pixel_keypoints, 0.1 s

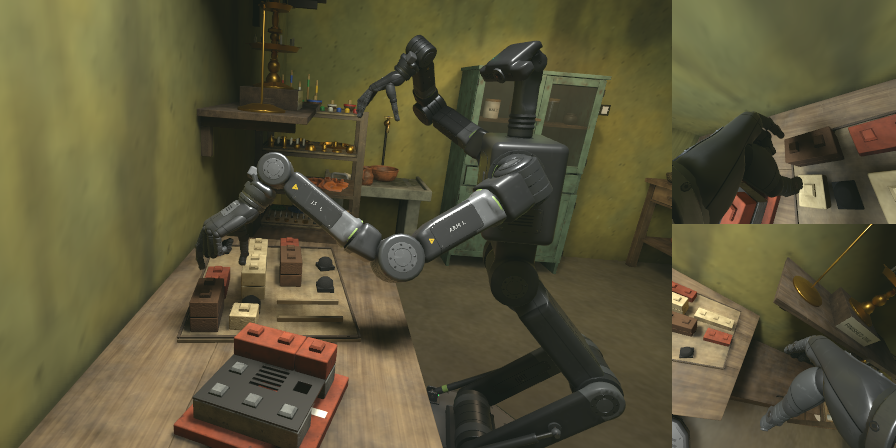R 132 -337 1340, -8 95 31, -97 -14 19, 96, tips 15 -12 123, 21 106 124, 4 106 125, -13 107 122, -28 104 102. L -238 79 902, -8 95 31, 90 -6 42, 45, tips 15 -6 124, 15 -88 125, 6 -43 74, -10 -41 66, -21 -39 60. Base. Camera 1324, 8 -95 -31

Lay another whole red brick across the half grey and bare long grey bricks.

R545277500 L383471558400546554367549560t500500500m500500499r500500499l500500500 B500500500
